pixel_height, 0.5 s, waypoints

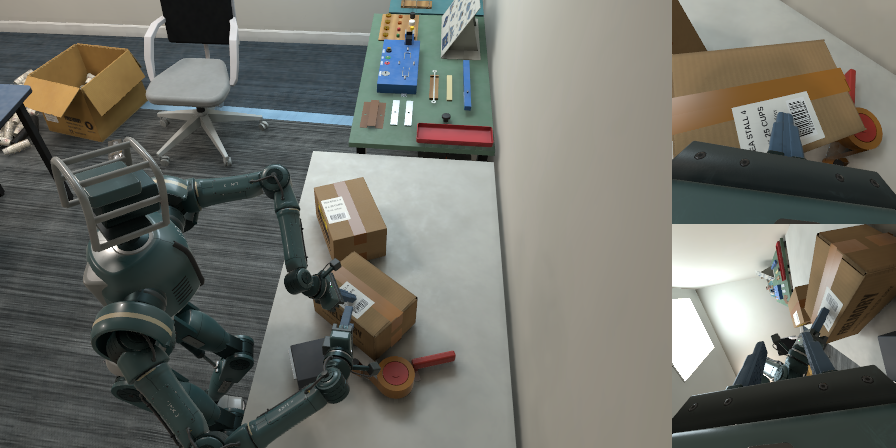R -12 1183 765, 18 21 96, 0 98 -21, 50. L -6 1334 936, 68 70 21, 30 0 -95, 0. Base. Camera 1496, -3 73 68, 100 4 0

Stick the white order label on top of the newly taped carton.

R348319315500500500499 L358302170500500500500 B500500500
